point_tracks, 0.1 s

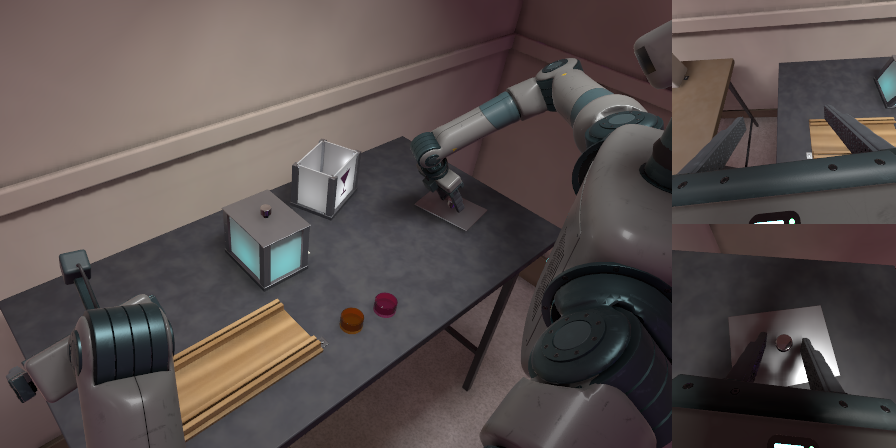R 334 -66 1508, 41 46 79, 56 56 -62, 55. L -331 152 664, -56 17 81, 68 -45 57, 128. Camera 908, 8 -77 -63
0: (440.3, 178.3, 1.414)
1: (442.0, 193.4, 1.531)
2: (460.0, 207.2, 1.485)
10: (92.4, 343.7, 0.567)
11: (127.6, 310.6, 0.707)
12: (14.2, 378.5, 0.622)

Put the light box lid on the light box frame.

0: (440.8, 178.7, 1.416)
1: (442.3, 193.7, 1.533)
2: (460.3, 207.5, 1.487)
10: (92.4, 343.9, 0.567)
11: (127.6, 310.7, 0.706)
12: (14.1, 378.6, 0.622)
